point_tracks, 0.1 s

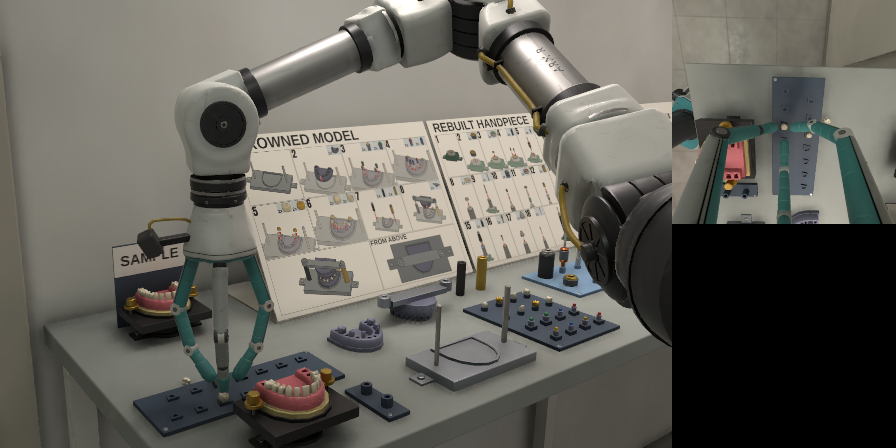R -128 172 827, -1 97 25, -13 -25 96, 22, tips 0 -18 200, 15 9 200, -15 9 200. Base. Camera 417, 1 -97 -25
0: (220.4, 273.7, 0.797)
1: (223.1, 381.6, 0.807)
2: (223.7, 365.1, 0.848)
3: (0.000, -0.018, 0.200)
4: (0.015, 0.009, 0.200)
5: (-0.015, 0.009, 0.200)
base: (0.000, 0.000, 0.000)

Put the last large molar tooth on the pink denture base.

0: (220.7, 275.9, 0.798)
1: (223.4, 383.6, 0.808)
2: (224.2, 367.1, 0.849)
